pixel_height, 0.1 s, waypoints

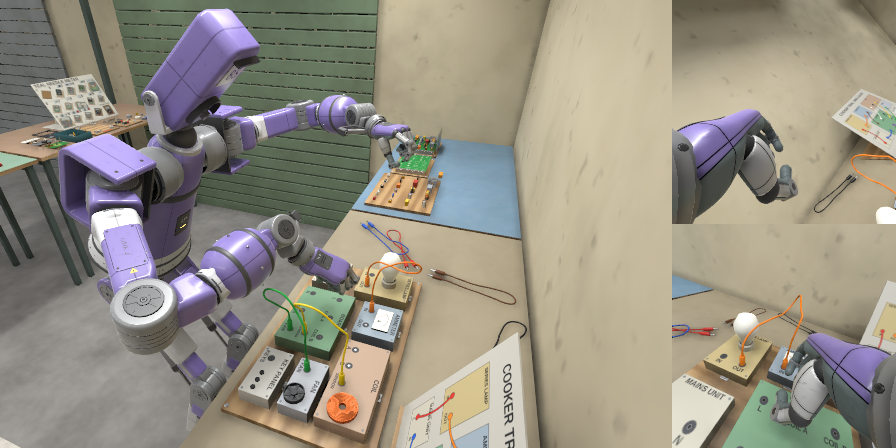R 7 595 723, 13 94 32, 95 -2 -31, 14, tips 18 27 107, 17 67 108, 6 43 74, -10 40 66. L 175 358 910, 37 75 -55, -41 66 63, 13, tips 18 -27 106, 17 -67 108, 7 -43 74, -10 -40 66. Base. Camera 694, 0 50 86, 100 -1 0

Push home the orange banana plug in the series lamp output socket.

R342280085502509500500t500500500i500500500m500500500r500500499 L403164335501499501501t500500500i500500500m500500499r500500500 B500500500
